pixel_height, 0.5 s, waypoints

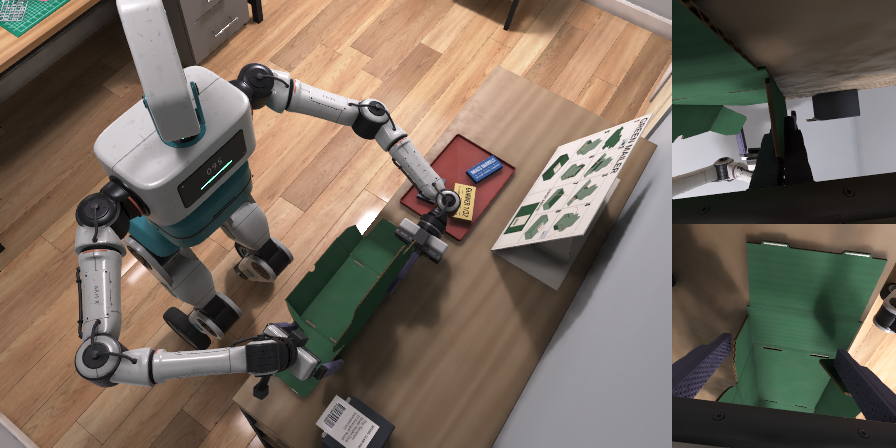R -21 1301 389, 37 86 34, -76 8 64, 128. L 156 1297 537, -58 26 -77, 80 1 -60, 3. Base. Camera 1348, 2 88 48, 100 -2 0

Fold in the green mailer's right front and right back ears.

R322325048501500500468 L388286051500500499498 B499500500
